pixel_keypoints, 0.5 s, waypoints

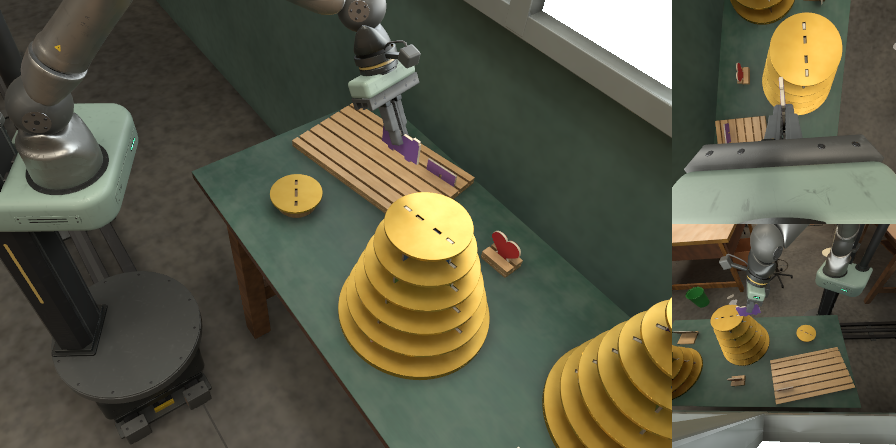R 108 -151 1057, 31 84 45, -73 51 -45, 4. Base. Camera 1054, 0 -65 -76

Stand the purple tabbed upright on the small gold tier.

R572310410595411414588419415 B500500500
